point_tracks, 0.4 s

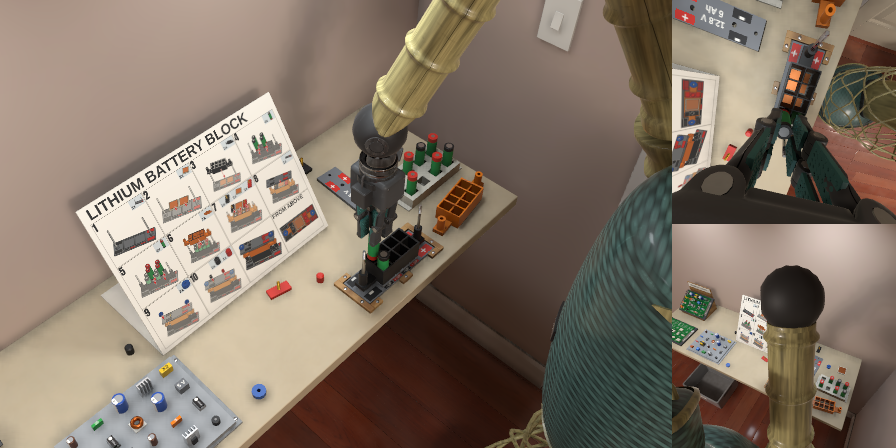R 70 7 1305, 0 67 74, 71 52 -47, 17. Camera 1964, 0 -67 -75
0: (376.5, 179.2, 1.216)
1: (366.3, 221.5, 1.314)
2: (381.5, 232.3, 1.296)

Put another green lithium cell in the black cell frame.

0: (376.2, 182.2, 1.221)
1: (367.9, 225.3, 1.317)
2: (379.3, 233.6, 1.304)
